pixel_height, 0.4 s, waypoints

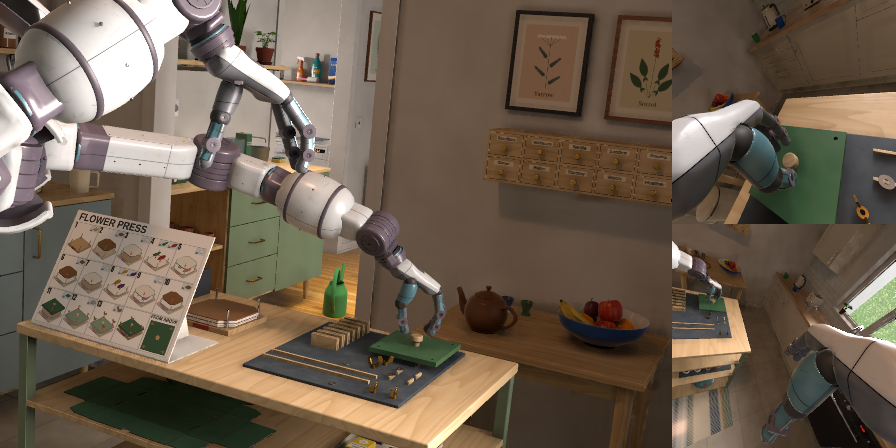R -112 155 1305, 1 100 -1, 94 -1 33, 119, tips 21 -14 152, 30 130 154, 6 130 155. L 246 609 2012, 0 100 0, -96 0 -27, 42, tips 21 -27 153, 34 -89 155, 9 -89 155. Base. Camera 687, 2 18 98, 100 -8 0

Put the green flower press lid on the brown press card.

R252158532t500500500i500500500m500500500 L416334057500500500501t500500500i500500500m500500500 B500500500
